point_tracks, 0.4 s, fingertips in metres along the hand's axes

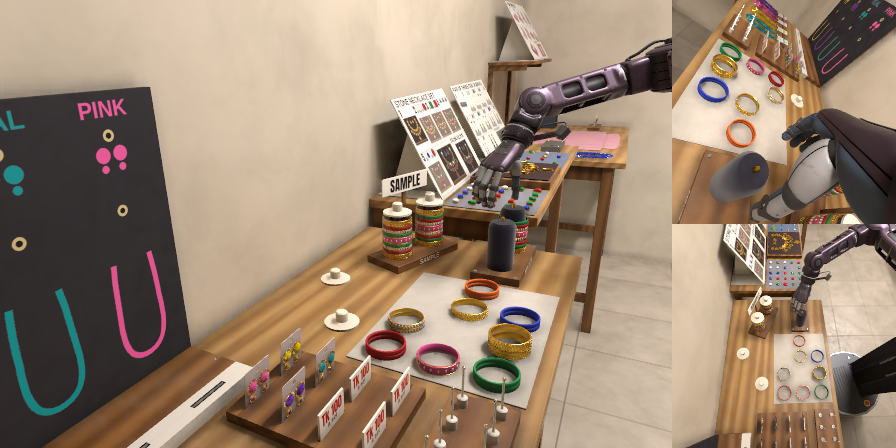R 343 -53 1008, 5 94 33, -82 23 -53, 74, tips 13 -4 105, 18 82 105, 3 82 105, -11 83 102, -24 83 88. Base. Camera 454, -4 -95 -32
0: (505.3, 139.0, 0.969)
1: (515.4, 192.8, 1.033)
2: (486.6, 201.8, 0.983)
3 thumb: (0.013, -0.004, 0.105)
4 index: (0.018, 0.082, 0.105)
5 middle: (0.003, 0.082, 0.105)
6 ring: (-0.011, 0.083, 0.102)
7 little: (-0.024, 0.083, 0.088)
base: (0.000, 0.000, 0.000)

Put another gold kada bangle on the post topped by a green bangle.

0: (490.1, 167.1, 0.898)
1: (501.9, 223.3, 0.962)
2: (470.2, 234.3, 0.912)
